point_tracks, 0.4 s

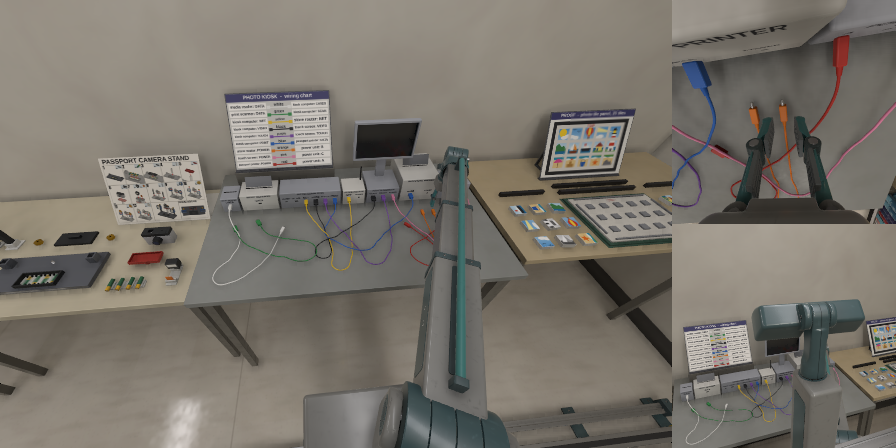R 428 -90 1107, 0 65 76, 100 1 -1, 26. Base. Camera 1659, 0 -68 -73
0: (445.0, 179.7, 1.016)
1: (430.6, 201.8, 1.107)
2: (441.5, 201.8, 1.106)
base: (0.000, 0.000, 0.000)

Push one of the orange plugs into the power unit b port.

0: (442.2, 188.2, 1.043)
1: (428.4, 209.2, 1.133)
2: (439.0, 208.9, 1.134)
